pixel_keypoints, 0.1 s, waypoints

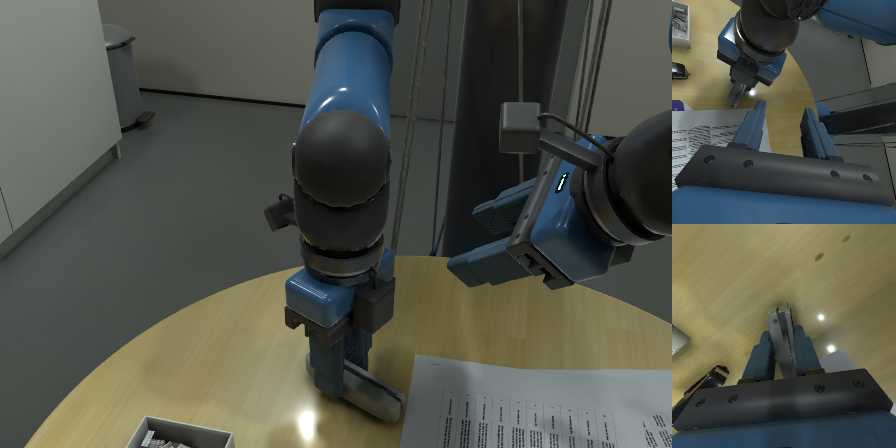R 5 137 670, 0 84 54, 64 -42 65, 27. L 118 16 577, -50 26 83, 46 -74 50, 46. Camera 499, 0 -84 -54

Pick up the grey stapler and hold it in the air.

R504546492490722494518686489 L761464501658482501628572501
